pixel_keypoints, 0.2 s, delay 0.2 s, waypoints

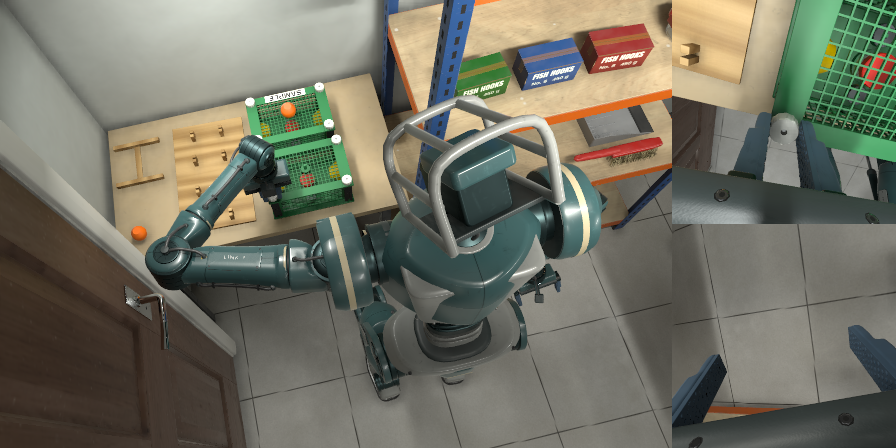R 624 218 1796, 36 56 75, -91 37 16, 110. L -158 -72 1439, 5 39 92, 97 -25 5, 24. Base. Camera 2205, -5 -39 -92

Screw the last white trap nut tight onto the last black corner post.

R696575500 L427422501446453501425459502 B500500500
